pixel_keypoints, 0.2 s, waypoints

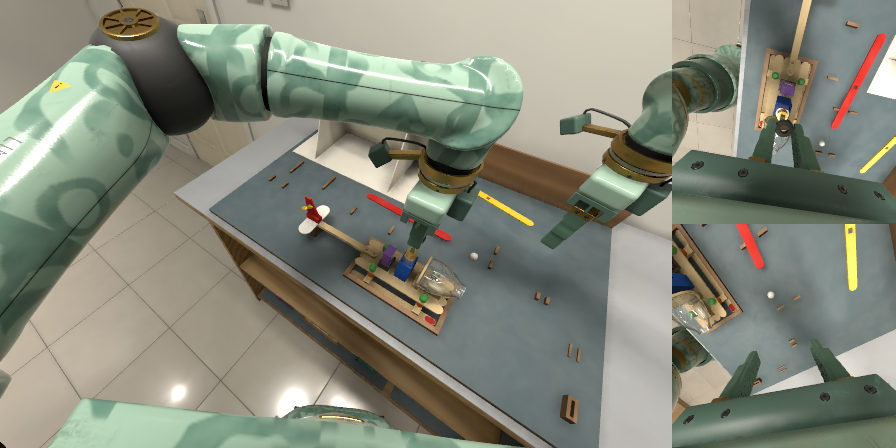R 363 5 408, 1 62 78, 79 -48 38, 69. L 135 16 415, 1 62 79, 58 -64 50, 22. Base. Camera 514, 0 -62 -78

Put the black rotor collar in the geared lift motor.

R794414499 L606435506583511493578523520 B500500500
